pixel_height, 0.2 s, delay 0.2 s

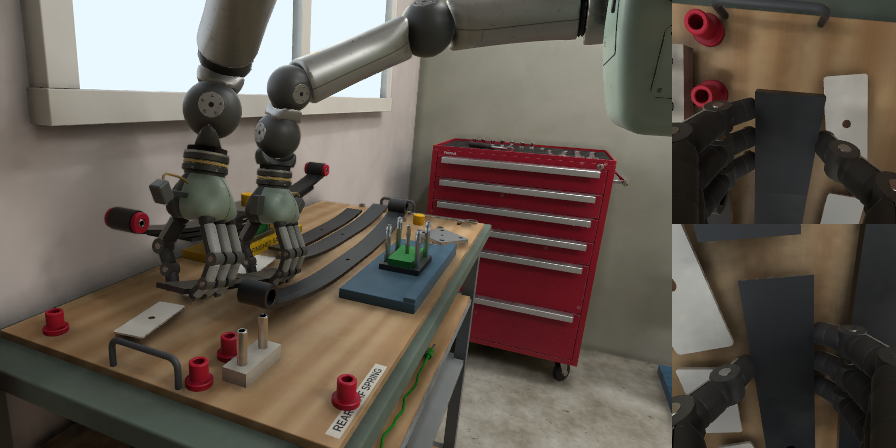R -105 303 792, -5 98 -18, 92 -3 -40, 39, tips 0 -29 145, 23 28 146, 0 28 146, -23 28 147. L -183 255 615, -8 97 -25, -92 2 40, 39, tips 0 30 144, 23 -26 146, 0 -26 146, -23 -26 146. Base. Camera 343, 1 26 97, 100 -5 0

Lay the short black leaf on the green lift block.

R290240090504500499485t500526490i500487496m500486496r500486496 L222247131504500499485t500474491i500515496m500515496r500515496 B500500500
